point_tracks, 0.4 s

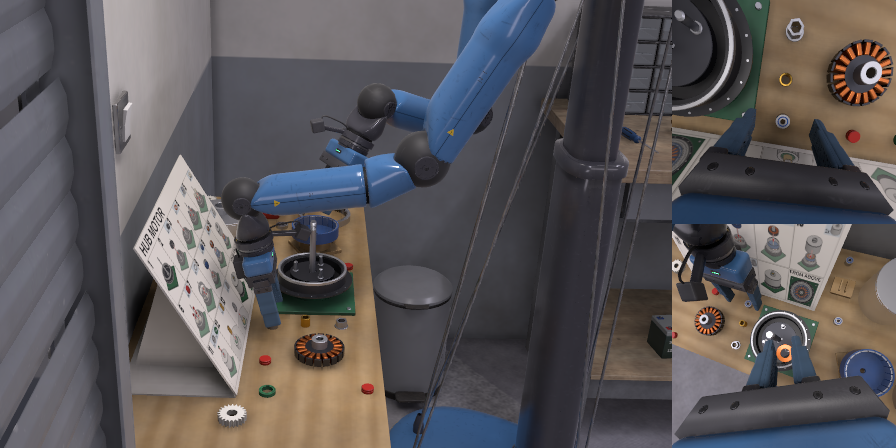R -28 -39 1696, -48 87 12, -49 -37 79, 23. L -116 155 1604, 21 89 41, 2 41 -91, 76. Base. Camera 838, 3 -91 -41
0: (350.1, 149.1, 1.683)
1: (325.9, 207.2, 1.679)
2: (315.4, 199.3, 1.714)
10: (256.1, 249.7, 1.555)
11: (270.8, 320.1, 1.560)
12: (273.1, 294.3, 1.647)
base: (0.000, 0.000, 0.000)

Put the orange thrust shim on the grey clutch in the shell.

0: (342.1, 153.1, 1.655)
1: (318.0, 212.2, 1.652)
2: (307.8, 205.0, 1.682)
10: (256.0, 250.0, 1.555)
11: (270.7, 320.3, 1.560)
12: (273.0, 294.4, 1.647)
